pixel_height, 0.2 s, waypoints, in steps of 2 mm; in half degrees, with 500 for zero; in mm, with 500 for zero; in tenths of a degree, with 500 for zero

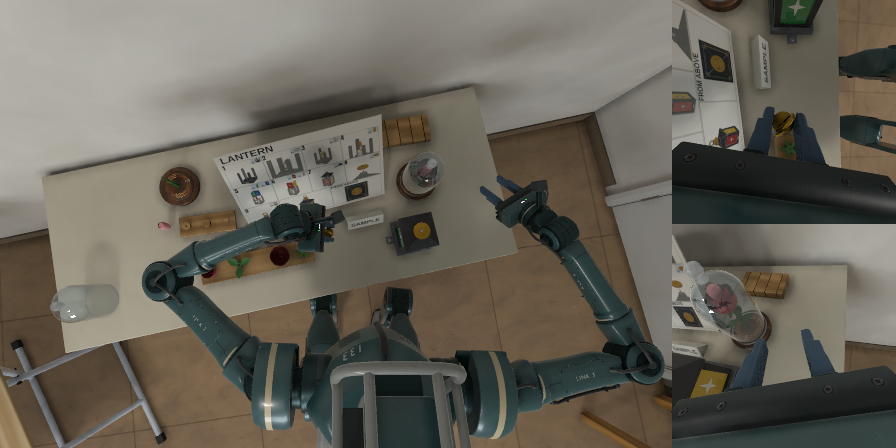R 408 979 209, -41 64 65, 85 0 53, 42. L -17 986 88, 41 91 -3, -4 -1 -100, 25. Base. Camera 1922, 0 99 11, 100 0 0

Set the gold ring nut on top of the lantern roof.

R492185472500500500500 L349232475500504499494 B500500500
